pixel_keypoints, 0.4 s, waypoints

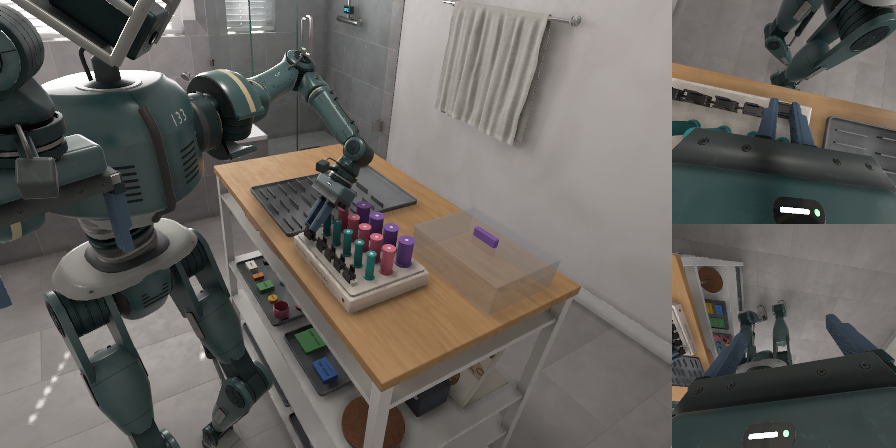R -276 41 442, -5 84 53, -63 39 -67, 110. L -58 0 1056, -54 84 9, -52 -42 74, 17. Base. Camera 662, 5 -84 -53

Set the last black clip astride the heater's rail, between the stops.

R193396500 L501451513473509507477514519 B500500500
